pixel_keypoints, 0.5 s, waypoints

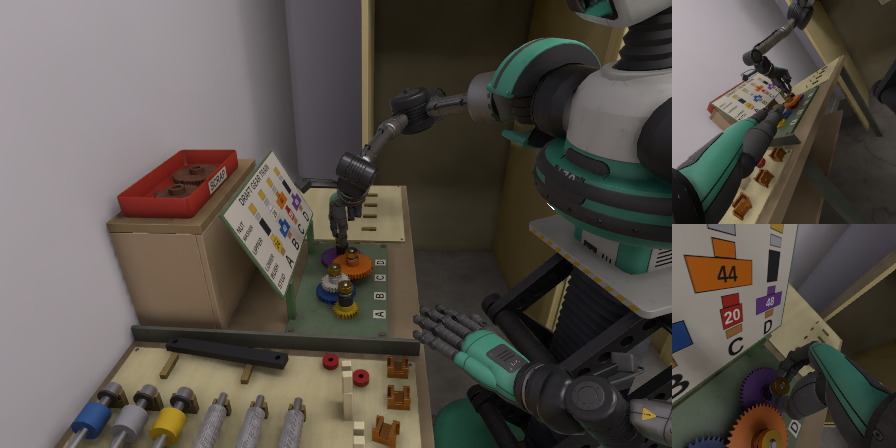R 10 25 954, 1 88 47, -17 -46 87, 21, tips 14 27 124, 24 62 125, 5 64 125, -10 43 56, -22 42 51. L 195 225 623, -20 60 78, 47 75 -45, 30, tips 55 -104 74, 27 -144 97, 4 -153 102, -17 -145 98, -40 -122 85. Base. Camera 547, -3 -88 -47

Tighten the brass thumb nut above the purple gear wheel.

R503444502514518510494513493t502496500i501504500m500503500r500500500l500500500 L669677500637741502618700499t500500499i501501500m500501500r500500500 B500500500
